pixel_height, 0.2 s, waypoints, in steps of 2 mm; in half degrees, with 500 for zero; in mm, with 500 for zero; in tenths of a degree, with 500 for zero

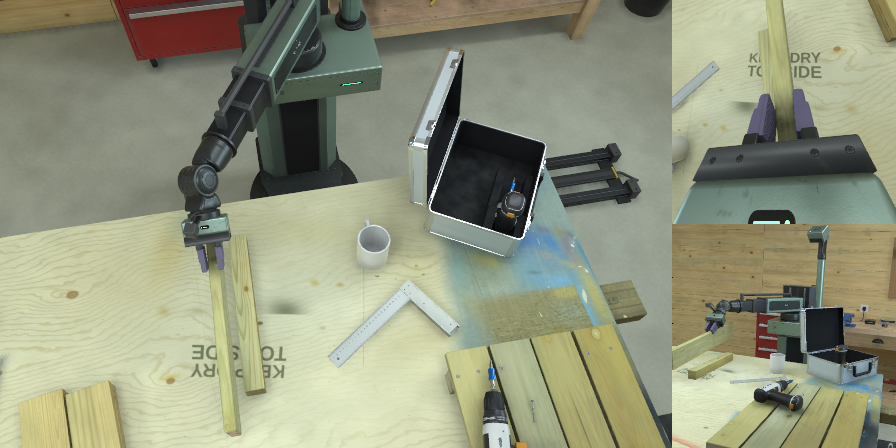R -262 1135 555, 14 63 -76, -98 0 -18, 24. Base. Camera 2155, 0 87 50, 100 -1 0

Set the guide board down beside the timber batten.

R214269496500500500476 B500500500
